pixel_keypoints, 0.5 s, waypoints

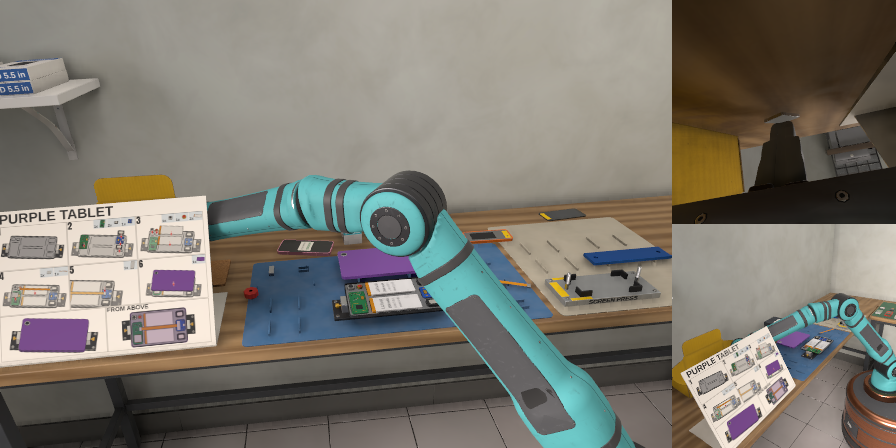R -514 135 1157, -76 58 28, 0 44 -90, 0. Base. Camera 614, -5 -90 -43

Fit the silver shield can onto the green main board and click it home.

R320544503290581503286588503 B500500500
